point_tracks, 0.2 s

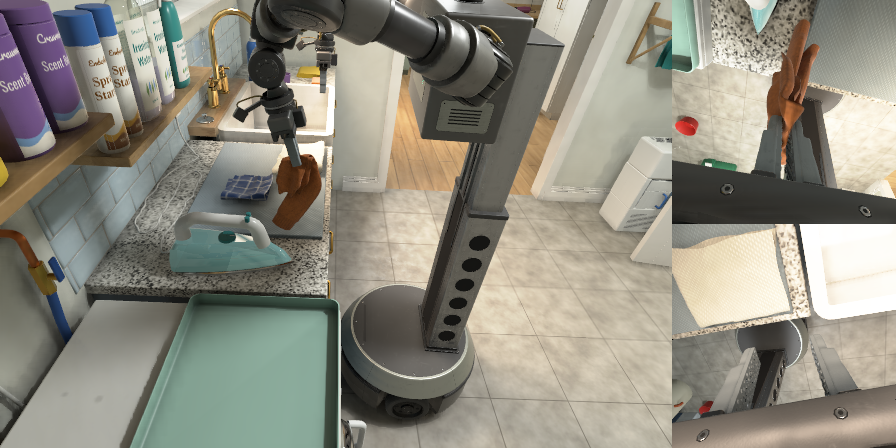R -46 -476 1370, -5 89 46, 0 -46 89, 50. L -90 -147 885, 21 78 59, 0 -60 80, 7. Base. Camera 681, 5 -79 -61
0: (323.4, 50.0, 1.315)
1: (321.6, 88.8, 1.339)
2: (322.3, 85.8, 1.401)
10: (279.6, 107.6, 0.815)
11: (295.6, 155.5, 0.896)
12: (294.7, 161.0, 0.875)
base: (0.000, 0.000, 0.000)

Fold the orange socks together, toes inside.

0: (323.4, 50.0, 1.315)
1: (321.7, 88.8, 1.339)
2: (322.4, 85.7, 1.401)
10: (278.3, 110.8, 0.858)
11: (293.4, 156.6, 0.938)
12: (292.5, 161.4, 0.918)
